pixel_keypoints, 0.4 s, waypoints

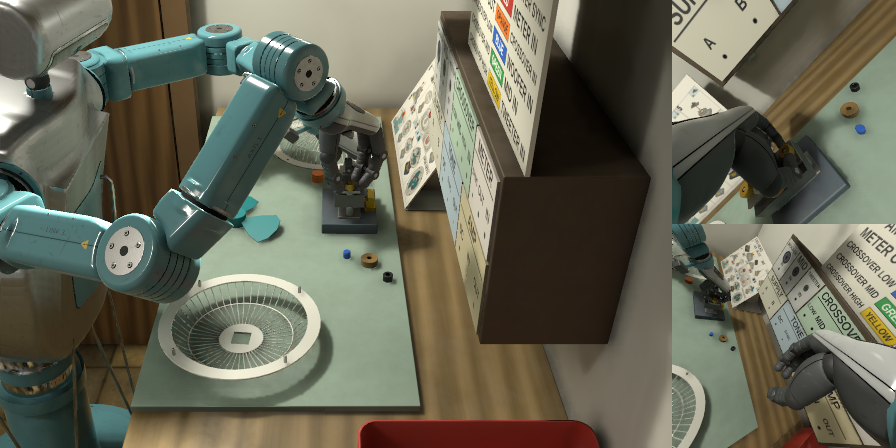R 19 -60 1073, -1 84 54, 78 -33 52, 24, tips 15 28 124, 24 66 125, 6 66 126. L 27 -71 1526, -1 84 55, -100 -4 4, 4, tips 21 -33 107, 18 -61 109, 6 -43 64. Base. Camera 1671, 1 -84 -54

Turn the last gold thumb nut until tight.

R514312500499441499526426501t500500500i500500500m500500500 L514364499509445500518447499t500476483i506525481m500499498 B500500500
